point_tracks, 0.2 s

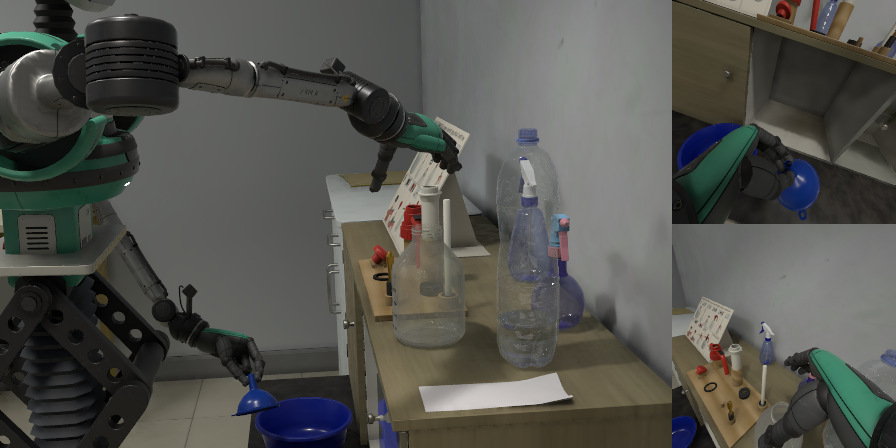R 110 -80 1312, -1 68 73, 86 -37 36, 96, tips 15 -12 123, 21 105 124, 4 106 125, -13 107 122, -28 105 102. L -169 302 1692, 42 74 -53, -85 11 -52, 5, tips 15 -37 124, 23 -59 125, 6 -55 124, -10 -43 56, -22 -42 51. Base. Camera 1331, -5 -98 -21
0: (413.8, 108.8, 1.224)
1: (375.3, 183.8, 1.291)
2: (438.7, 157.3, 1.332)
3: (0.015, -0.012, 0.123)
4: (0.021, 0.105, 0.124)
5: (0.004, 0.106, 0.125)
6: (-0.013, 0.107, 0.122)
7: (-0.028, 0.105, 0.102)
10: (227.0, 328.3, 1.755)
11: (242.9, 378.8, 1.685)
12: (254.5, 376.2, 1.699)
13: (0.015, -0.037, 0.124)
14: (0.023, -0.059, 0.125)
15: (0.006, -0.055, 0.124)
16: (-0.010, -0.043, 0.056)
17: (-0.022, -0.042, 0.051)
base: (0.000, 0.000, 0.000)

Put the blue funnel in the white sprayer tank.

0: (410.5, 119.7, 1.208)
1: (369.9, 186.4, 1.291)
2: (434.4, 156.5, 1.326)
4: (0.021, 0.106, 0.124)
6: (-0.012, 0.107, 0.122)
10: (236.1, 309.9, 1.754)
11: (257.2, 355.1, 1.679)
12: (266.1, 353.1, 1.691)
13: (0.019, -0.049, 0.119)
14: (0.022, -0.048, 0.121)
16: (-0.011, -0.042, 0.056)
